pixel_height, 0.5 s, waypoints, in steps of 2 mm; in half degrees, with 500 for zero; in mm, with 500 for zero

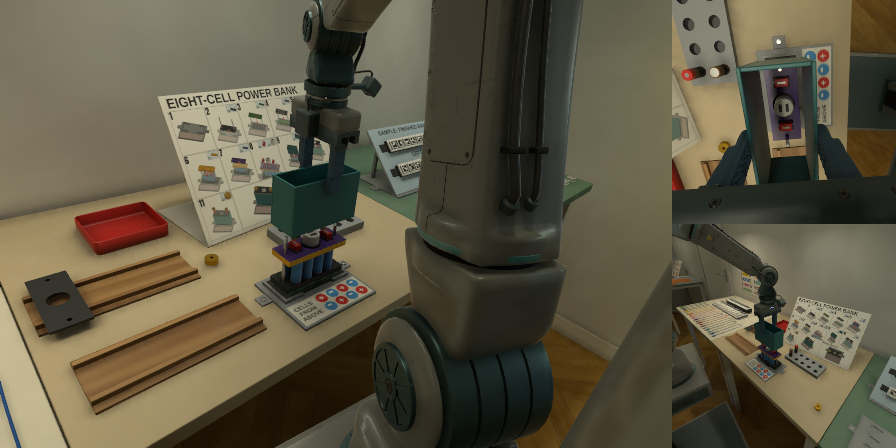R 4 272 645, 1 100 0, 68 0 -73, 57. Camera 1282, 6 48 88, 99 -12 0

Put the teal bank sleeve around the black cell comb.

R314206478501499501490
